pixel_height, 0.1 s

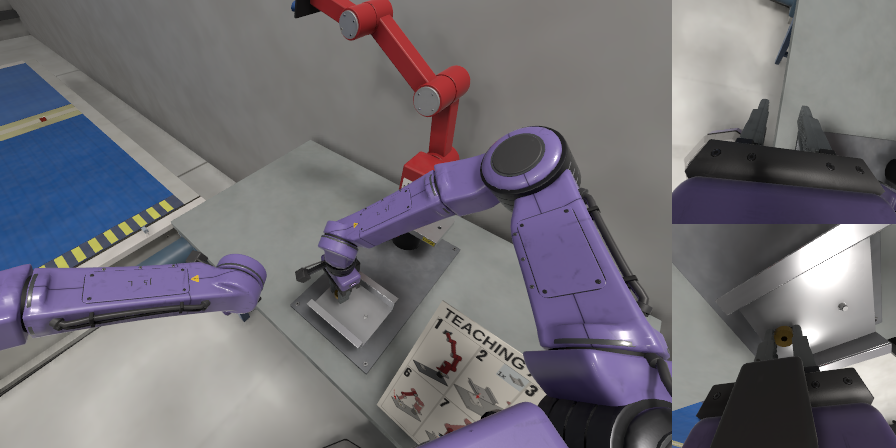R 9 673 374, 0 100 0, 53 0 -85, 25. L -212 582 328, -28 86 43, 65 -16 74, 42. Base. Head -18 48. Camera 747, 0 74 67, 100 0 0

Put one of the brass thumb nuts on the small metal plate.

R339292073500567500475 L239289166 B500500500 E501500
